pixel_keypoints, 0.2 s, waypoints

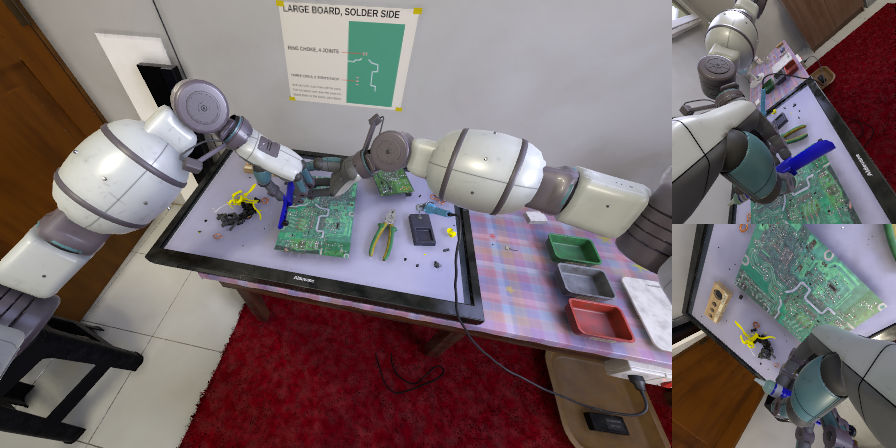R -99 -121 672, -100 -5 2, -1 52 85, 18, tips 22 38 154, 30 76 155, 6 76 155. L -113 -67 628, 1 48 88, -100 -6 5, 19, tips 21 -39 153, 30 -80 154, 6 -77 155. Base. Head 0 52. Camera 1315, 0 -62 -78

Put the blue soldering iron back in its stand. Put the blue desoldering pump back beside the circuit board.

R507430500459422509461431490t500507498i500497500m500497498 L441404500446455499457457500t500486496i500507498m501507497
